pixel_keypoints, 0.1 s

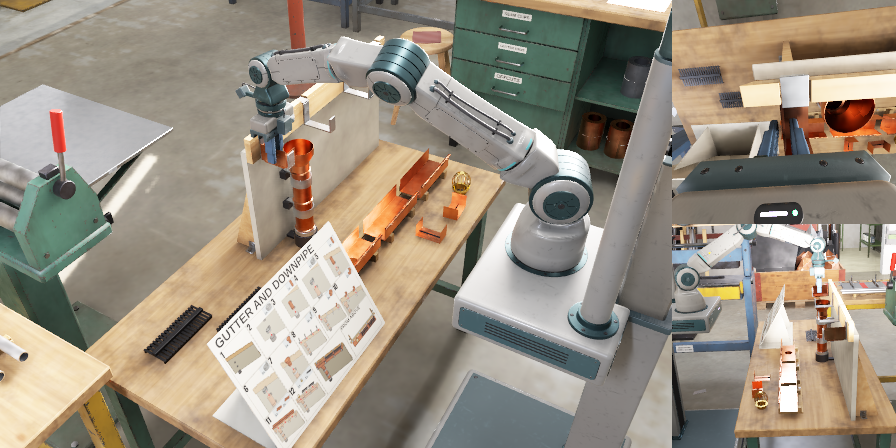R -146 -163 1563, 1 78 63, 52 -54 66, 15. Base. Camera 1211, -4 -77 -64

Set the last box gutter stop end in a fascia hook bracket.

R435330499434401499443391499 B500500500
